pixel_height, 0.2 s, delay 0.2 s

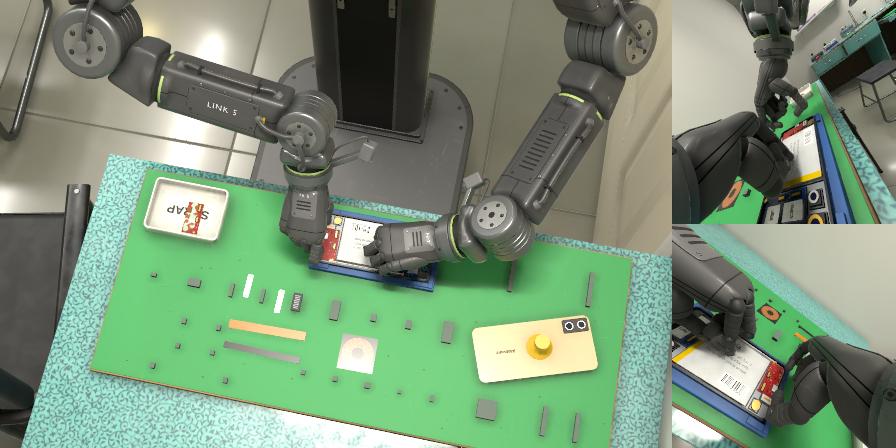R -62 1422 480, 14 99 1, -22 4 -97, 18, tips 14 18 90, 14 61 91, 5 36 62, -8 34 55, -18 32 49. L 16 1426 463, -39 92 6, 92 39 10, 0, tips 17 -37 67, 14 -43 105, 5 -36 63, -8 -34 55, -19 -33 50. Base. Camera 1462, -3 94 33, 100 3 0

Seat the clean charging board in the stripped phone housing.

R328243024515499497501t500500500i500499500m500500500r500500499l500500500 L378249032500500499500t500500500i500500499m500500500r500500500l500500501 B500500500
